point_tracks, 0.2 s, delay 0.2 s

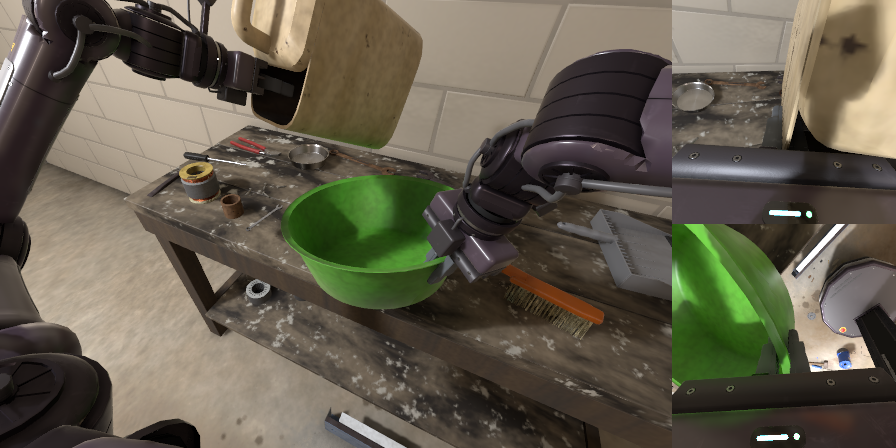R 146 71 438, -20 63 75, 36 76 -54, 10. L -92 -242 520, 69 -6 72, 69 37 -62, 4. Head 26 41. Camera 1411, 0 -75 -67
0: (476.1, 219.7, 0.348)
1: (426.2, 262.1, 0.446)
2: (436.8, 278.7, 0.430)
10: (218.1, 66.4, 0.433)
11: (287.4, 89.0, 0.513)
12: (279.8, 87.9, 0.527)
head: (0.452, 0.723)

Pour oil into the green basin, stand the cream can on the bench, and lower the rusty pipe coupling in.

0: (477.6, 220.5, 0.345)
1: (428.2, 264.6, 0.442)
2: (435.3, 275.9, 0.431)
10: (283.8, 73.3, 0.445)
11: (343.8, 94.3, 0.519)
12: (336.8, 92.7, 0.532)
head: (0.452, 0.724)
